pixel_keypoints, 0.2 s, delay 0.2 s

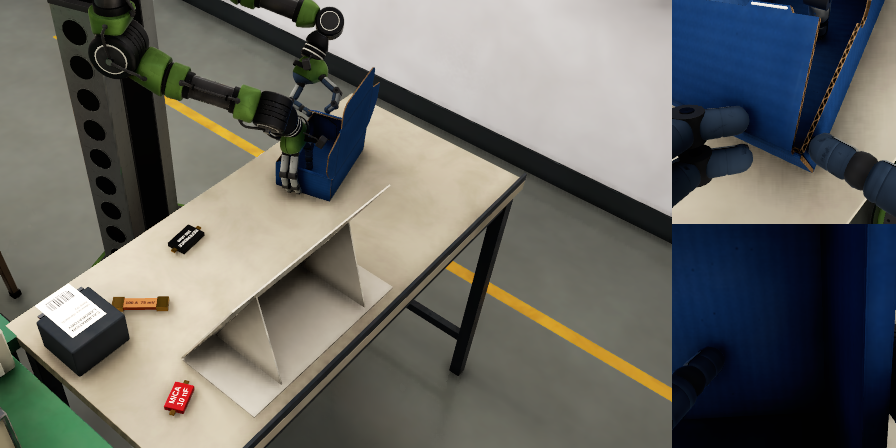R -83 -115 1836, 12 76 64, -37 63 -68, 75, tips 0 -47 145, 12 46 147, -12 45 147. L -45 -275 1931, 17 98 -8, -97 19 18, 32, tips 0 23 129, 12 -28 133, -12 -25 131. Base. Camera 2012, 5 -72 -69

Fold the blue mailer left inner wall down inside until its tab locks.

R455371506469417504455449507t500499501i500500500m500494501 L471279492468353508494344503t500511501i500495497m500494501 B500500500
